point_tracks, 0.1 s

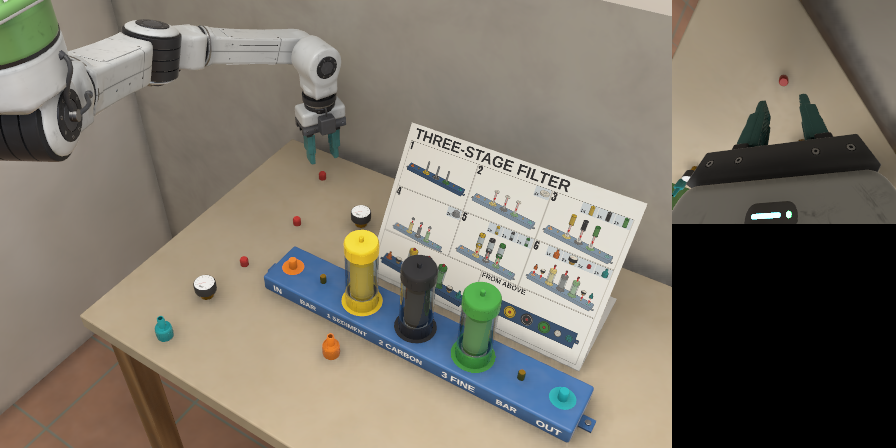R -29 -152 1531, 3 74 67, 92 -28 27, 42. Base. Camera 1002, -3 -74 -68
0: (318.8, 104.9, 1.451)
1: (308.1, 156.1, 1.523)
2: (334.9, 148.7, 1.540)
base: (0.000, 0.000, 0.000)

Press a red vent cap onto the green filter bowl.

0: (318.0, 110.5, 1.476)
1: (307.4, 160.8, 1.548)
2: (333.3, 152.8, 1.566)
